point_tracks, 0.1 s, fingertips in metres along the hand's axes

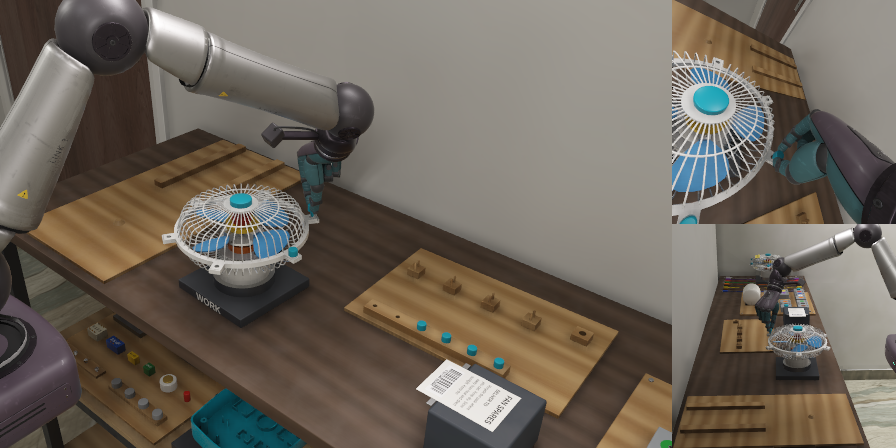R -40 -37 1208, -3 85 52, -31 -50 81, 2, tips 15 35 124, 16 59 126, 7 45 63, -10 43 56, -22 42 51. Base. Camera 751, 3 -86 -52
0: (312.3, 135.2, 1.146)
1: (313.2, 204.1, 1.199)
2: (309.6, 197.9, 1.217)
3 thumb: (0.015, 0.035, 0.124)
4 index: (0.016, 0.059, 0.126)
5 middle: (0.007, 0.045, 0.063)
6 ring: (-0.010, 0.043, 0.056)
7 little: (-0.022, 0.042, 0.051)
base: (0.000, 0.000, 0.000)

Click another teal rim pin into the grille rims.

0: (312.1, 137.0, 1.149)
1: (312.9, 205.4, 1.203)
2: (309.5, 199.7, 1.219)
3 thumb: (0.016, 0.050, 0.119)
4 index: (0.018, 0.044, 0.121)
5 middle: (0.007, 0.045, 0.062)
6 ring: (-0.010, 0.044, 0.056)
7 little: (-0.022, 0.042, 0.050)
